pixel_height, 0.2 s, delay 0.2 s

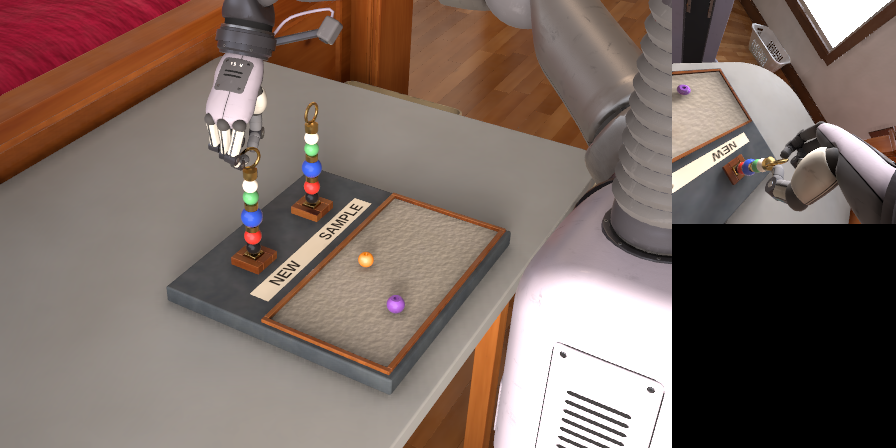R -95 548 928, 5 99 13, -35 14 -93, 5, tips 14 27 90, 15 52 91, 5 36 62, -8 34 56. Base. Camera 713, 0 57 82, 100 -1 0

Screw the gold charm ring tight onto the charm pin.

R246149177500401500499t501501500i500500501m500500499r500499499
